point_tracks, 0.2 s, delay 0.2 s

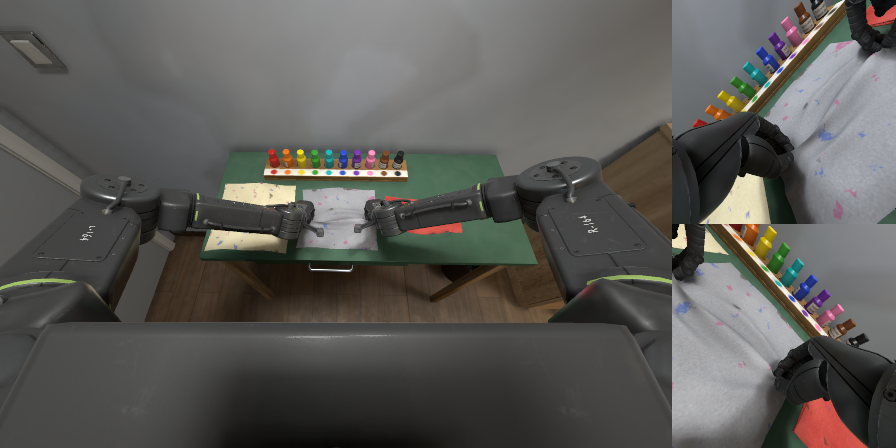R 108 -12 776, 0 47 88, -12 -88 47, 0, tips 14 40 101, 20 49 105, 5 47 104, -8 36 47, -18 35 42. L -87 -10 776, 0 45 89, -17 88 -44, 0, tips 15 -40 101, 20 -50 105, 5 -48 104, -8 -35 48, -18 -35 43. Base. Head 0 62. Camera 1493, 0 -47 -88
0: (374.4, 197.9, 0.670)
1: (369.5, 221.8, 0.771)
2: (368.4, 216.4, 0.780)
3: (0.014, 0.040, 0.101)
4: (0.020, 0.049, 0.105)
5: (0.005, 0.047, 0.104)
6: (-0.008, 0.036, 0.047)
7: (-0.018, 0.035, 0.042)
10: (303.1, 200.0, 0.668)
11: (306.9, 222.8, 0.771)
12: (308.3, 217.3, 0.780)
13: (0.015, -0.040, 0.101)
14: (0.020, -0.050, 0.105)
15: (0.005, -0.048, 0.104)
16: (-0.008, -0.035, 0.048)
17: (-0.018, -0.035, 0.043)
base: (0.000, 0.000, 0.000)
head: (0.002, 1.082)

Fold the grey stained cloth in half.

0: (375.6, 193.3, 0.649)
1: (370.4, 218.6, 0.750)
2: (369.2, 213.0, 0.759)
3: (0.014, 0.047, 0.098)
4: (0.019, 0.043, 0.102)
5: (0.004, 0.043, 0.102)
6: (-0.009, 0.035, 0.047)
7: (-0.018, 0.034, 0.043)
10: (302.1, 195.1, 0.648)
11: (306.1, 219.6, 0.750)
12: (307.6, 214.0, 0.759)
13: (0.015, -0.052, 0.096)
14: (0.018, -0.041, 0.102)
15: (0.005, -0.041, 0.100)
16: (-0.009, -0.036, 0.046)
17: (-0.018, -0.035, 0.042)
head: (0.001, 1.082)
